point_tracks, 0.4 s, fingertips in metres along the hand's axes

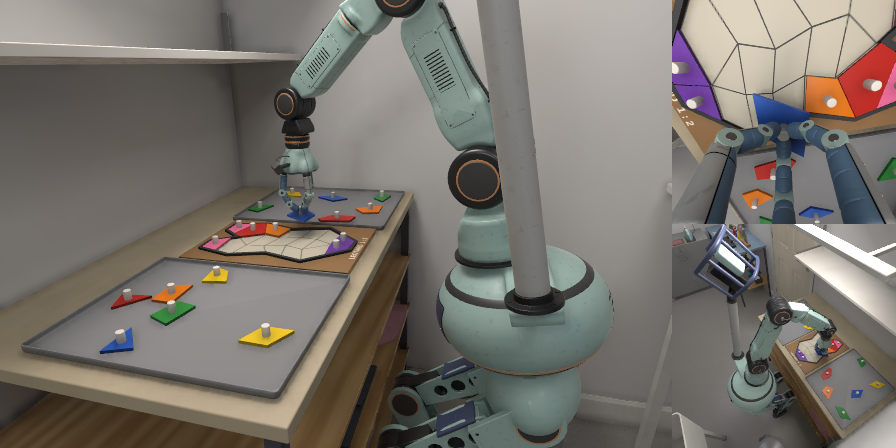R -87 -43 1135, 3 95 32, -52 -26 82, 8, tips 0 -13 146, 10 6 145, -10 6 146. Base. Camera 404, -4 -94 -33
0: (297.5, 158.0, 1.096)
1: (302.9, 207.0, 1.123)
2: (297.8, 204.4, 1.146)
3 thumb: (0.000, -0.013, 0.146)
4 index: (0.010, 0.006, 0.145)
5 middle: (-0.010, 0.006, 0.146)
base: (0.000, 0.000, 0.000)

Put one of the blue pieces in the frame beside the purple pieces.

0: (305.8, 168.9, 1.009)
1: (308.6, 221.6, 1.037)
2: (308.8, 219.0, 1.056)
3 thumb: (0.000, 0.001, 0.138)
4 index: (-0.006, -0.005, 0.134)
5 middle: (0.009, -0.005, 0.133)
